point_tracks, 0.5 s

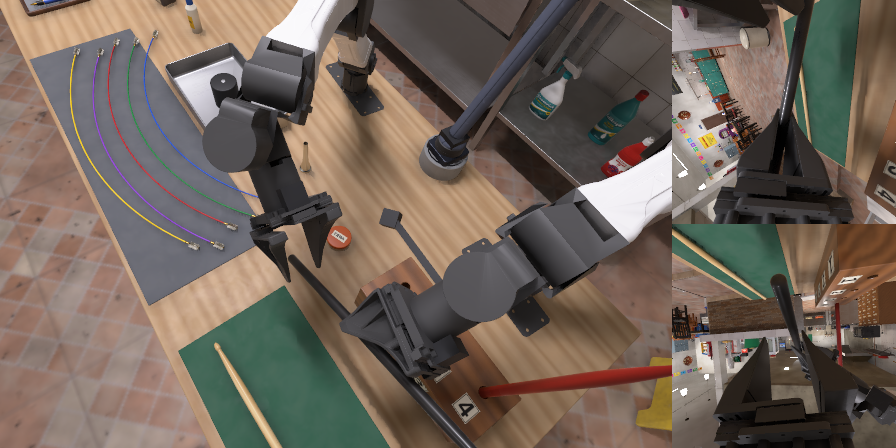R -49 61 512, 35 93 14, 84 -37 38, 45. L 20 128 462, -75 57 33, 59 37 72, 13. Camera 1471, 8 -46 -88
0: (268.2, 186.0, 0.496)
1: (279.5, 276.2, 0.500)
2: (320.0, 256.9, 0.525)
10: (429.6, 273.8, 0.423)
11: (357.5, 325.7, 0.474)
12: (343.0, 321.3, 0.451)

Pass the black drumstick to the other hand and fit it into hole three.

0: (286.7, 169.6, 0.484)
1: (292.4, 261.4, 0.498)
2: (333.4, 244.4, 0.520)
10: (466.4, 235.5, 0.398)
11: (395.2, 311.9, 0.430)
12: (380.3, 302.0, 0.416)
